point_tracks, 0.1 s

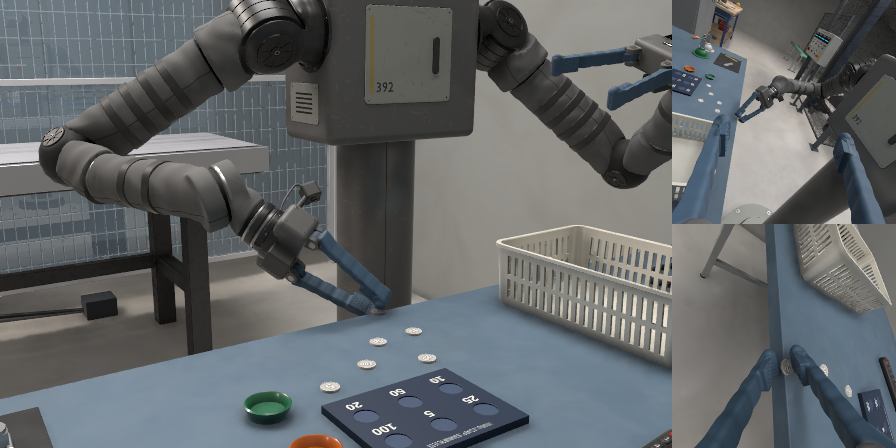R 50 104 891, 83 56 -2, 39 -60 -70, 16. L 371 -213 1004, -94 27 -20, -32 -52 79, 124. Camera 319, 0 -97 -23
0: (297.8, 250.2, 0.893)
1: (367.2, 308.6, 0.904)
2: (379.0, 294.5, 0.879)
10: (653.4, 61.6, 1.028)
11: (556.8, 63.4, 1.062)
12: (616.0, 97.5, 0.947)

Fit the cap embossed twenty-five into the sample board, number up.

0: (299.8, 251.4, 0.890)
1: (369.4, 310.0, 0.900)
2: (381.4, 295.8, 0.875)
